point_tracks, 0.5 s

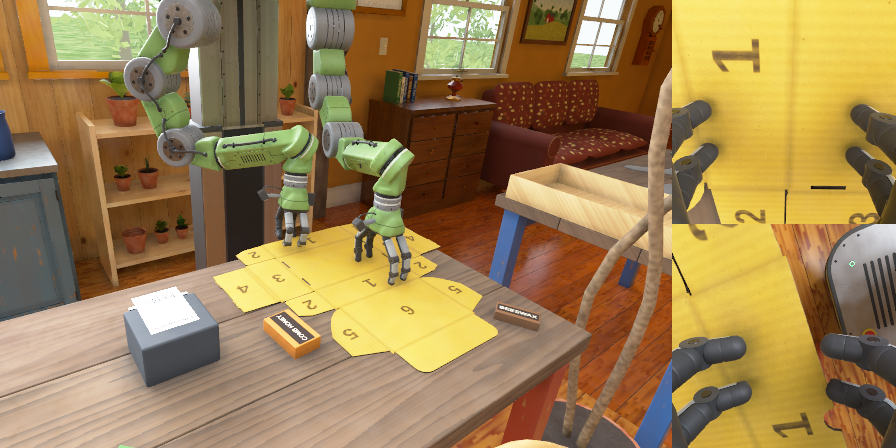R -119 51 1165, -12 97 21, -33 -23 92, 47, tips 18 -32 130, 18 32 130, -18 38 131, -18 -32 130. L 102 97 1066, -7 91 41, -58 -37 72, 102, tips 18 56 146, 18 -61 146, -18 -61 146, -18 59 146. Base. Camera 538, 7 -91 -41
0: (293.0, 196.7, 1.140)
1: (291.6, 246.5, 1.134)
2: (285.5, 239.3, 1.196)
3: (0.018, -0.032, 0.130)
4: (0.018, 0.032, 0.130)
5: (-0.018, 0.038, 0.131)
6: (-0.018, -0.032, 0.130)
10: (384.3, 217.4, 1.016)
11: (362.3, 253.4, 1.109)
12: (396.4, 276.1, 1.022)
13: (0.018, 0.056, 0.146)
14: (0.018, -0.061, 0.146)
15: (-0.018, -0.061, 0.146)
16: (-0.018, 0.059, 0.146)
base: (0.000, 0.000, 0.000)

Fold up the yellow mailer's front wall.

0: (278.6, 196.7, 1.123)
1: (290.3, 245.9, 1.125)
2: (287.5, 238.2, 1.189)
5: (-0.018, 0.025, 0.129)
10: (382.0, 225.9, 1.030)
11: (360.6, 260.7, 1.123)
12: (393.8, 283.8, 1.035)
13: (0.018, 0.056, 0.148)
14: (0.018, -0.060, 0.147)
15: (-0.018, -0.054, 0.147)
16: (-0.018, 0.048, 0.149)
